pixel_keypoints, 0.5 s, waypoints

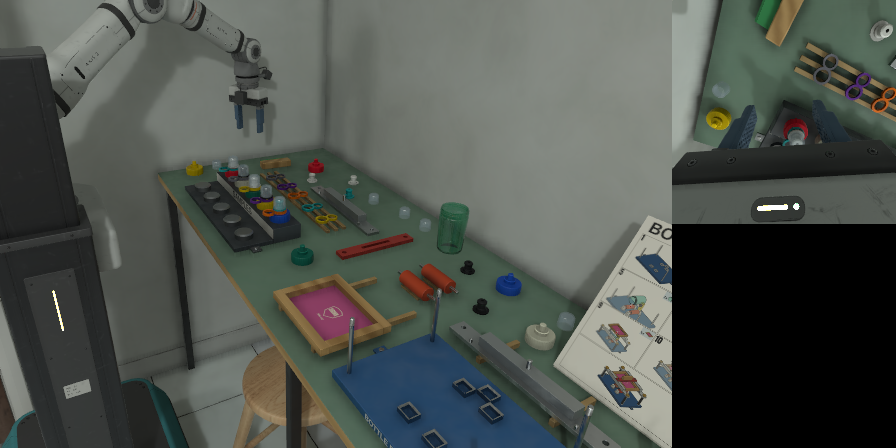R -263 -297 1615, -2 89 45, 87 24 -43, 66. Base. Camera 631, 3 -89 -45

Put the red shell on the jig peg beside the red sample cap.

R460337534459379552479389545 B500500500
